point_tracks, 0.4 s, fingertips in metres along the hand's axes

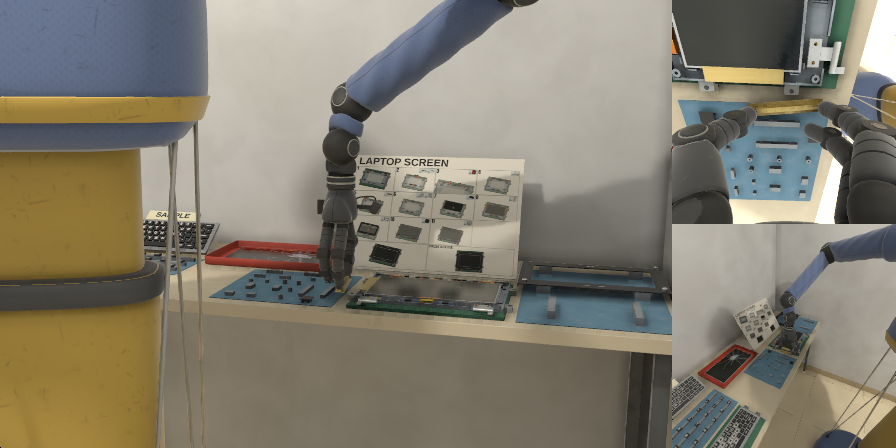R 10 101 1668, 0 98 18, -30 17 -94, 72, tips 0 -48 177, 15 54 178, -15 38 172. Base. Camera 442, 0 -98 -18
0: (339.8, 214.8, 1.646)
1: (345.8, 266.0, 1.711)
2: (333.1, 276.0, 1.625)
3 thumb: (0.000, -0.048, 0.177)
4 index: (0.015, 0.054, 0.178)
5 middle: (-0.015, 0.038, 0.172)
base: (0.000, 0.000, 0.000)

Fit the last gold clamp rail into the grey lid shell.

0: (337.5, 213.3, 1.647)
1: (340.7, 265.2, 1.707)
2: (329.8, 273.5, 1.634)
3 thumb: (0.000, -0.044, 0.177)
4 index: (0.015, 0.047, 0.178)
